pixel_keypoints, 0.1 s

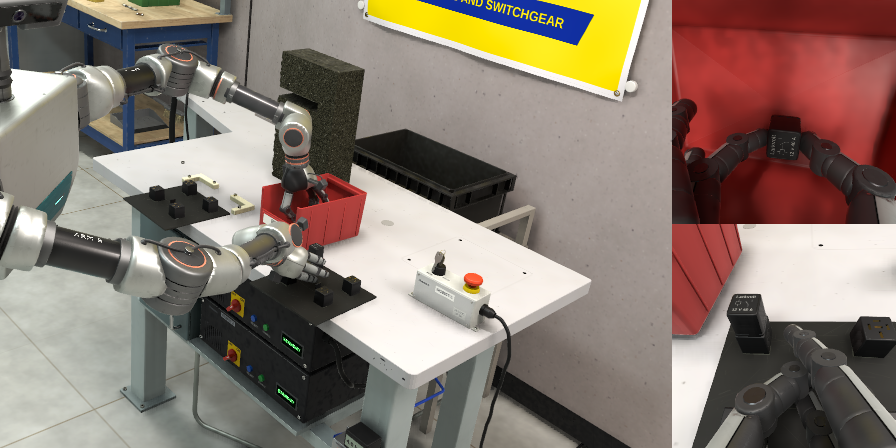R -57 100 1813, 48 24 84, 77 34 -54, 0, tips 0 25 136, 23 9 155, 0 32 156, -23 9 156. L -91 -19 2031, 3 88 48, -73 35 -59, 22, tips 0 21 144, 23 -78 145, 0 -19 147, -23 -77 145. Base. Camera 921, 12 -89 -43

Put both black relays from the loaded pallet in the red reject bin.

R448556503471570503478576503t500507494i500499500m500487499r500505500 L462426501458494500472484502t500501500i500500500m500500500r500500500
